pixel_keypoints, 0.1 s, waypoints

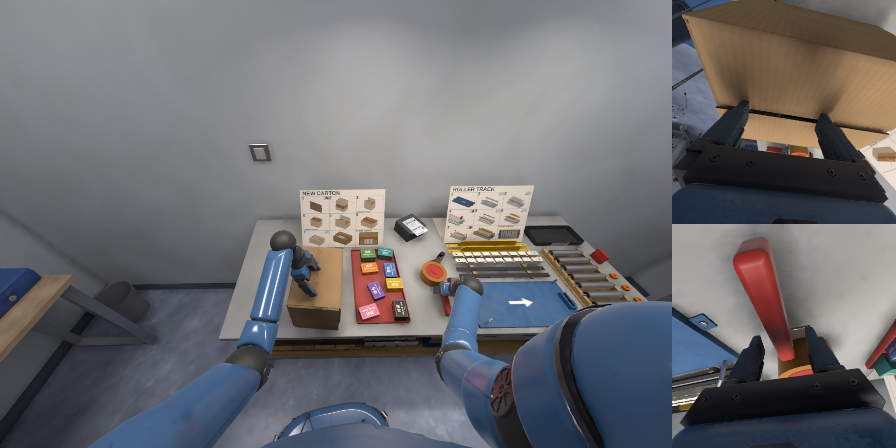R 466 291 969, 5 33 94, -99 -9 8, 58. L -78 205 812, 35 67 65, 6 -71 70, 94. Base. Camera 932, 0 -70 -71

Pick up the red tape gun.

R615596522608599522600598518 L464558517480566516476606518 B500500500
